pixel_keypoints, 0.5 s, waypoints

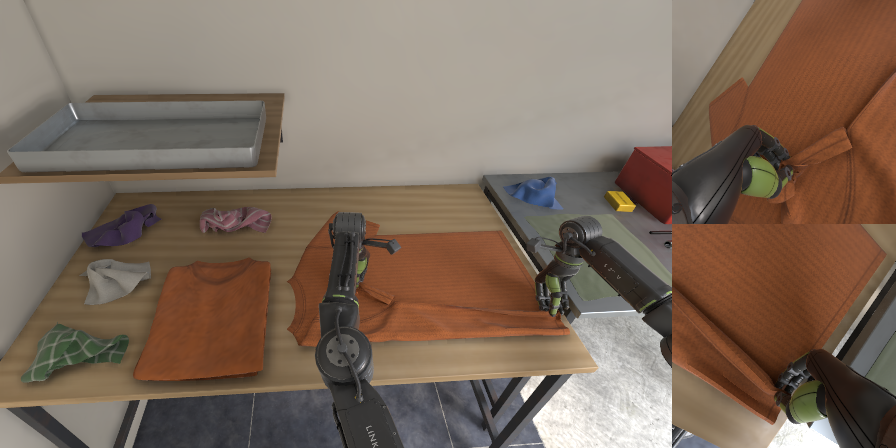R 547 221 908, 4 100 -8, -4 9 100, 0, tips 17 44 122, 23 58 126, 4 58 126, -12 52 122, -28 53 109. L 51 159 949, -14 92 36, -33 30 -89, 0, tips 18 -47 121, 22 -61 126, 4 -55 124, -12 -53 122, -28 -56 109. Base. Camera 777, 1 -76 -65

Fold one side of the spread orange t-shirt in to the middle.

R709558500t502523489i497483493m500491496r500500500l500500500 L526528502517591503519586503t501479489i499518493m501505498r500500500
